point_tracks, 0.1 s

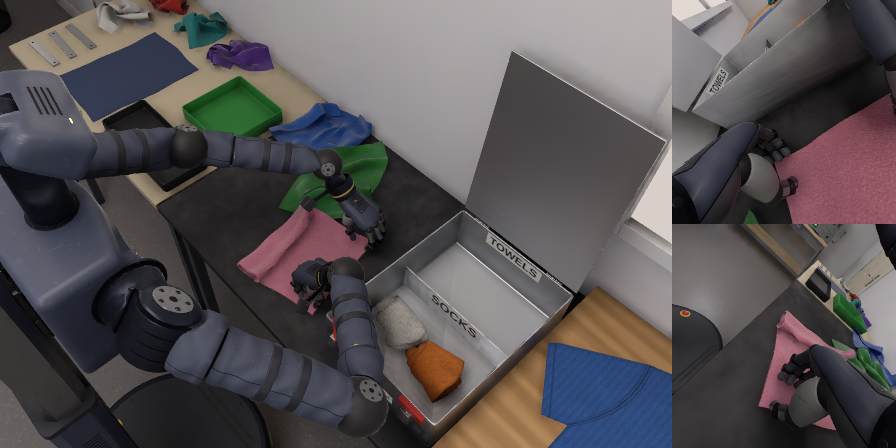R -61 168 1437, 1 61 79, -69 -57 45, 30, tips 15 24 124, 21 69 126, 4 70 125, -13 70 122, -27 72 110. L 60 41 1533, 1 61 79, -83 -44 35, 29, tips 15 -25 124, 21 -69 125, 4 -69 125, -12 -70 121, -28 -72 110. Base. Camera 2062, -1 -61 -79
0: (305.6, 267.8, 1.342)
1: (315.8, 303.8, 1.426)
2: (301.0, 290.1, 1.449)
3: (0.015, 0.024, 0.124)
4: (0.021, 0.069, 0.126)
5: (0.004, 0.070, 0.125)
6: (-0.013, 0.070, 0.122)
7: (-0.027, 0.072, 0.110)
10: (360.5, 208.6, 1.438)
11: (351.1, 235.2, 1.542)
12: (368.1, 244.3, 1.524)
13: (0.015, -0.025, 0.124)
14: (0.021, -0.069, 0.125)
15: (0.004, -0.069, 0.125)
16: (-0.012, -0.070, 0.121)
17: (-0.028, -0.072, 0.110)
base: (0.000, 0.000, 0.000)

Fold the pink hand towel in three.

0: (305.7, 269.7, 1.348)
1: (315.8, 305.4, 1.432)
2: (301.1, 291.8, 1.454)
4: (0.021, 0.070, 0.125)
5: (0.004, 0.069, 0.125)
10: (360.2, 210.5, 1.445)
11: (350.8, 236.8, 1.549)
12: (367.9, 245.9, 1.531)
14: (0.021, -0.068, 0.125)
16: (-0.012, -0.070, 0.122)
